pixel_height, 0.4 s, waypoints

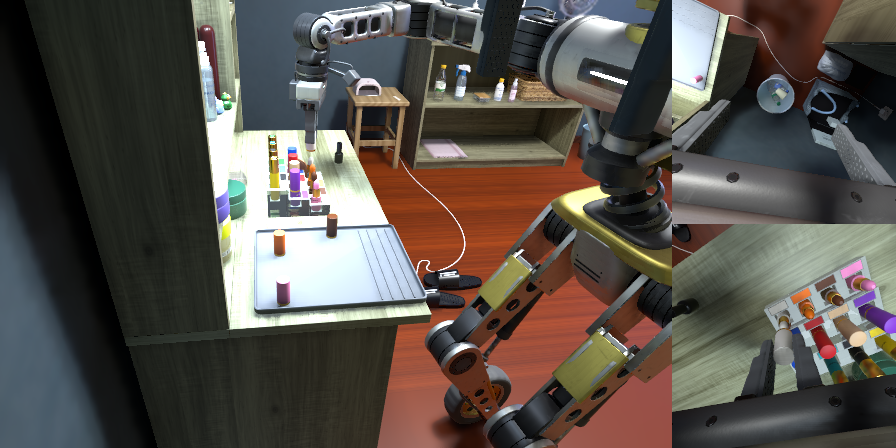R -37 347 907, 0 100 0, -11 0 -99, 19. L 138 63 277, 0 100 0, 33 0 -95, 110. Base. Camera 469, 3 53 85, 100 -5 0

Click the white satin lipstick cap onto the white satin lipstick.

R310139112500500500489 L553079407 B500500500
